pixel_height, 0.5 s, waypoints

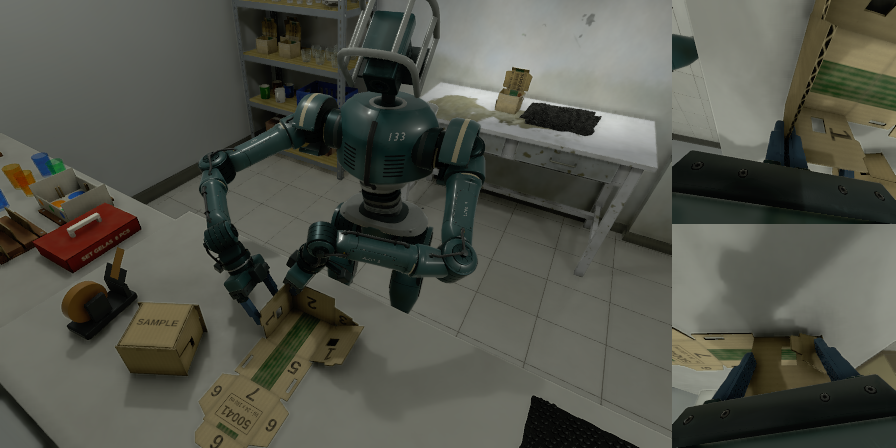R -163 731 605, 46 85 -26, 32 11 94, 82. L -98 706 642, -34 92 18, -49 -1 -87, 3. Base. Camera 782, 0 62 79, 100 0 0

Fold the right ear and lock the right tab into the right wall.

R262316040506534484499 L295288073501501499497 B500500500
